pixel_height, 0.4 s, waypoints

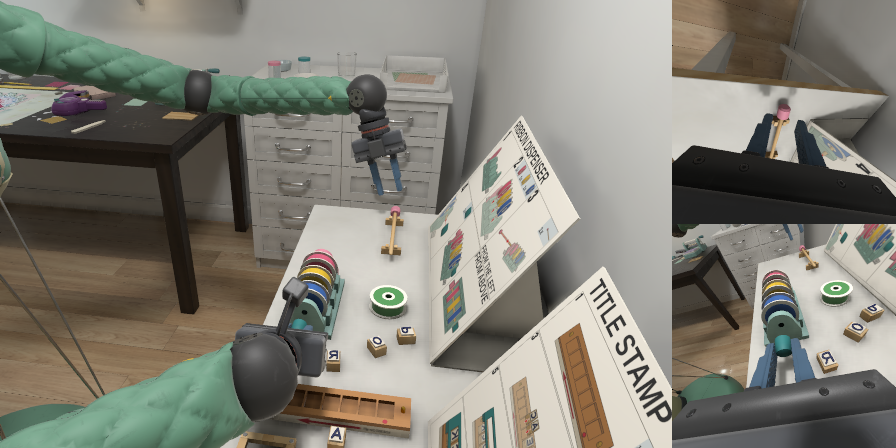R -51 499 570, 14 47 87, 99 0 -16, 21. L 127 479 1036, 27 92 -27, 94 -32 -15, 32. Base. Camera 549, 1 49 87, 100 -1 0

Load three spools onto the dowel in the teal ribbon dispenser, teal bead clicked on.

R296332051500500500488 L394208024500499499500 B500500500
